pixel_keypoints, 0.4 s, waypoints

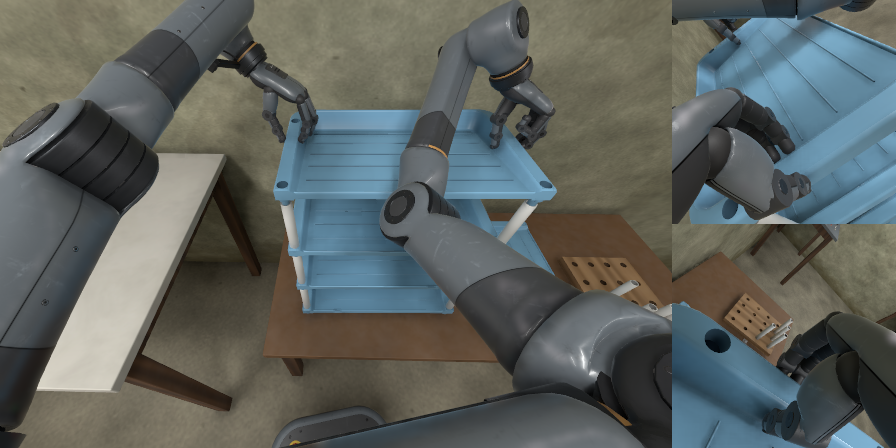R 373 -177 577, 0 73 68, 100 5 -5, 30, tips 15 20 123, 25 65 125, 6 67 125, -14 43 56. L -95 -192 574, 2 73 68, -100 -3 6, 26, tips 24 -28 123, 26 -69 124, 6 -71 123, -15 -69 120. Base. Head -10 50. Camera 1398, 0 -64 -77

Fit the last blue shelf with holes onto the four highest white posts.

R698291506661380506677381508t509553473i498472488m500473485r500500500 L447279507448370507462370510t507452471i498525491m500513495r500507498 B500500500
